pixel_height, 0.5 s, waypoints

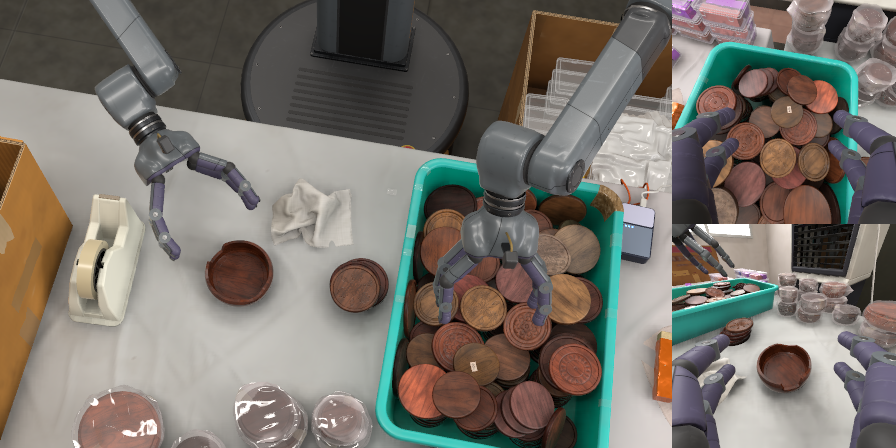R -191 1437 666, 57 31 -76, -80 0 -60, 138, tips 22 -78 176, 22 78 176, -22 78 176, -22 -78 176. L 256 1366 495, -1 83 -56, -100 -1 1, 125, tips 22 72 176, 22 -72 176, -22 -72 176, -22 72 176. Camera 1550, 1 91 42, 100 -1 0

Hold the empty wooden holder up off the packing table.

R216230100491499492499i500500500m500500500r500500500 L489306184500500500501t500500500i500500500m500500500r500500500
